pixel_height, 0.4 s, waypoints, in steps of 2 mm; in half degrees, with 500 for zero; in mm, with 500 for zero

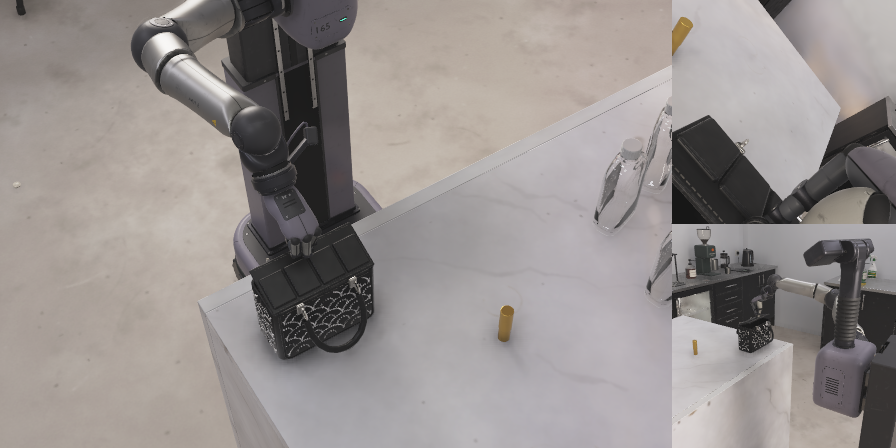R -106 1193 924, -1 100 0, 50 1 -87, 0, tips 13 32 105, 14 40 105, 5 37 56, -8 34 51. Camera 2324, -4 77 63, 100 5 0

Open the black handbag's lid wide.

R311250575511500506501t501515494i501491496m500500498r500500498
